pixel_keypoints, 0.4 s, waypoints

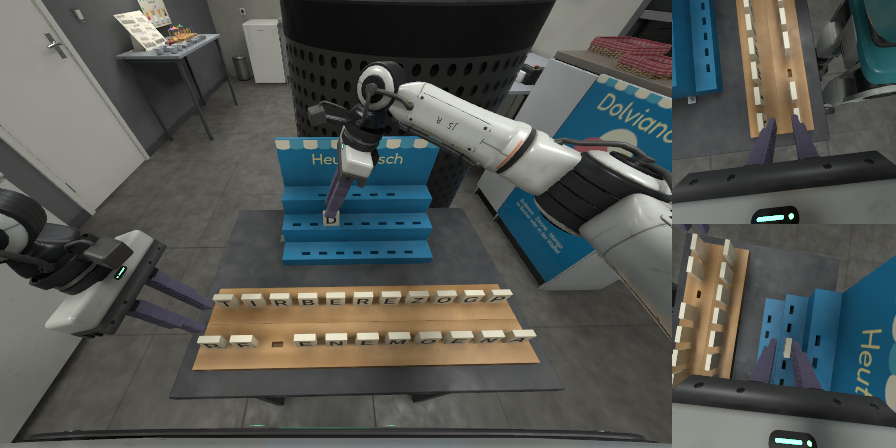R -12 -39 516, -31 64 70, -2 -74 67, 28. L -242 162 396, 36 62 70, 2 74 -67, 28. Base. Head 0 48. Camera 1355, 0 -67 -74

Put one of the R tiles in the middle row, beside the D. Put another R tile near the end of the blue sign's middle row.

R530448372507525390506499397 L309641562370692544379650541 B500500500 E500500
